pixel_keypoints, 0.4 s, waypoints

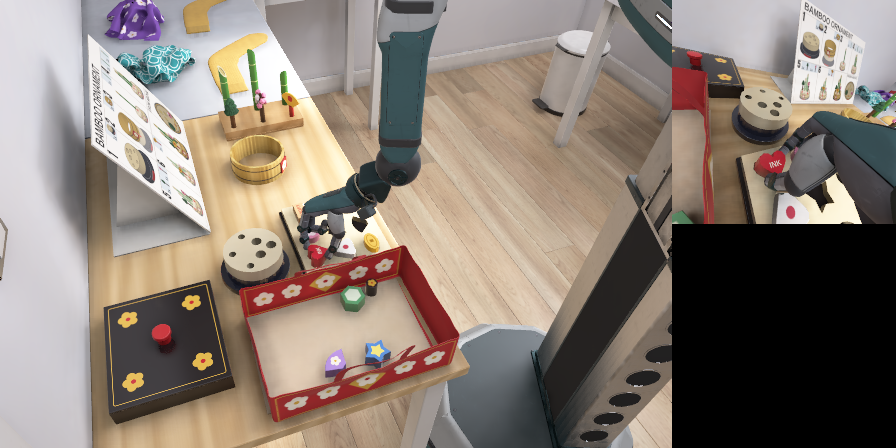R -36 45 992, -16 87 48, -88 -34 33, 19, tips 15 22 125, 15 69 126, 7 44 67. Base. Camera 780, 0 -70 -71

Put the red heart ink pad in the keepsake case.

R490452501485539503475532498t501503500i500496499m500500500 B500500500
